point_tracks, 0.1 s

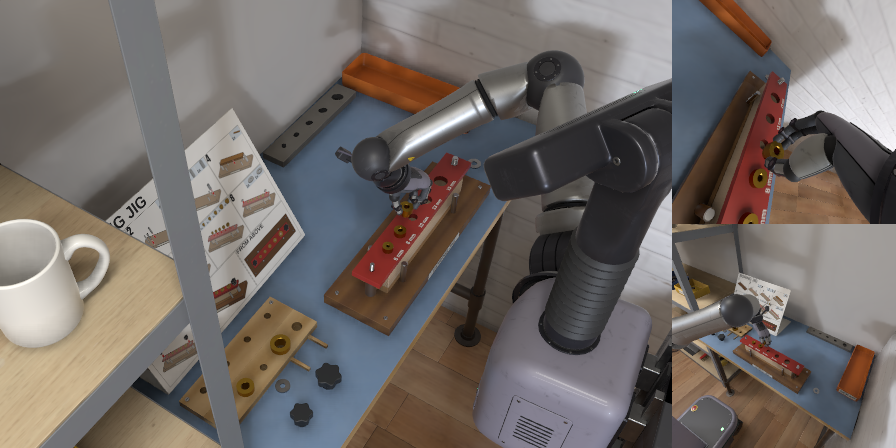R 130 -34 1346, -1 67 74, 81 -43 40, 20, tips 13 23 104, 20 55 105, 6 55 105, -8 36 48. Base. Camera 1113, 0 -67 -74
0: (411.2, 156.1, 1.257)
1: (397.2, 209.1, 1.338)
2: (413.9, 200.1, 1.354)
3: (0.013, 0.023, 0.104)
4: (0.020, 0.055, 0.105)
5: (0.006, 0.055, 0.105)
6: (-0.008, 0.036, 0.048)
base: (0.000, 0.000, 0.000)

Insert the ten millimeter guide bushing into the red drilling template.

0: (419.8, 156.4, 1.278)
1: (409.0, 206.9, 1.362)
2: (419.2, 201.1, 1.372)
3: (0.014, 0.030, 0.103)
4: (0.019, 0.050, 0.104)
5: (0.005, 0.053, 0.104)
6: (-0.008, 0.035, 0.049)
